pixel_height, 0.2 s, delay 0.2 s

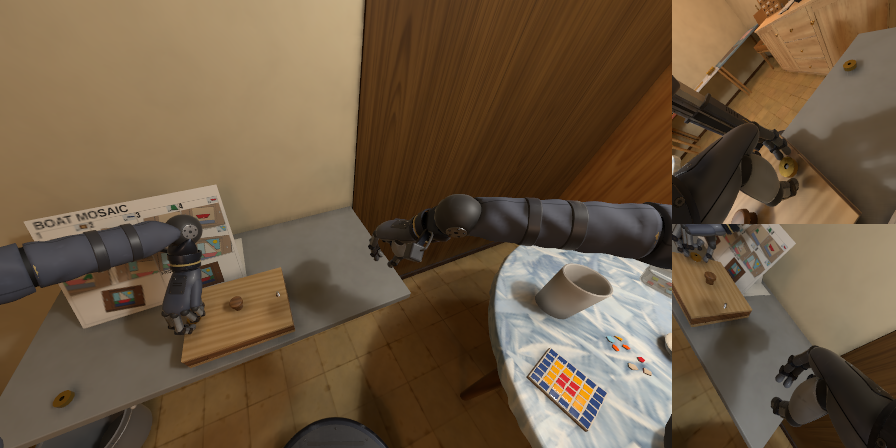R 121 443 351, 0 100 0, -72 0 70, 21, tips 15 29 124, 24 64 125, 6 64 125, -10 40 66, -22 39 60. L -357 547 254, 0 100 0, 0 0 100, 35, tips 15 -22 124, 23 -72 126, 6 -72 125, -10 -41 63, -21 -39 59. Base. Camera 617, 0 68 73, 100 0 0

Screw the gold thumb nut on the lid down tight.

R384258174500500500501t500500500i500500500m500501500l500500500 L192315070500412500500t500500500i500500500m500500500r500500503l500500501 B500500500
